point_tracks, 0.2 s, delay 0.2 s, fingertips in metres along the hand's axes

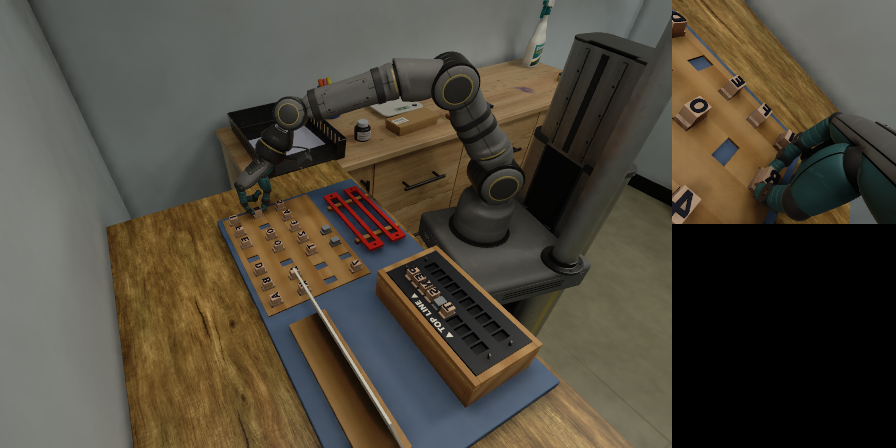R -173 -35 824, 1 76 65, -88 31 -35, 1, tips 17 26 104, 18 51 105, 4 28 69. Base. Camera 550, -1 -76 -65
0: (246.4, 158.7, 0.746)
1: (259.9, 205.3, 0.828)
2: (250.8, 208.1, 0.821)
3 thumb: (0.017, 0.026, 0.104)
4 index: (0.018, 0.051, 0.105)
5 middle: (0.004, 0.028, 0.069)
base: (0.000, 0.000, 0.000)

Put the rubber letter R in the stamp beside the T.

0: (250.0, 146.1, 0.711)
1: (263.4, 195.7, 0.794)
2: (254.2, 198.5, 0.787)
3 thumb: (0.017, 0.031, 0.103)
4 index: (0.017, 0.047, 0.104)
5 middle: (0.005, 0.028, 0.069)
